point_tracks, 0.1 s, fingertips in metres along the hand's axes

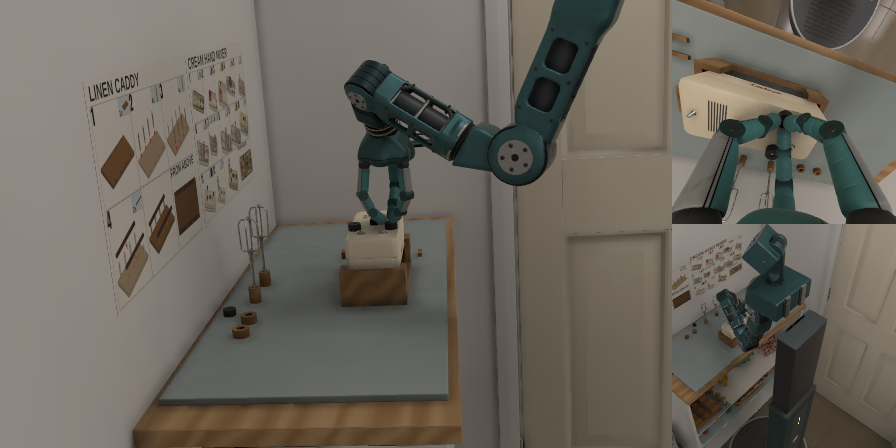R 93 -16 1522, 7 97 25, -33 26 -91, 7, tips 0 -13 153, 7 4 150, -12 7 153. Base. Camera 527, -8 -96 -25
0: (384.8, 145.7, 1.492)
1: (390.8, 211.9, 1.534)
2: (386.5, 215.8, 1.510)
3 thumb: (0.000, -0.013, 0.153)
4 index: (0.007, 0.004, 0.150)
5 middle: (-0.012, 0.007, 0.153)
base: (0.000, 0.000, 0.000)

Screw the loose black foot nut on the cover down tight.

0: (384.2, 144.1, 1.490)
1: (388.7, 210.0, 1.537)
2: (388.7, 214.8, 1.504)
4 index: (0.017, 0.010, 0.156)
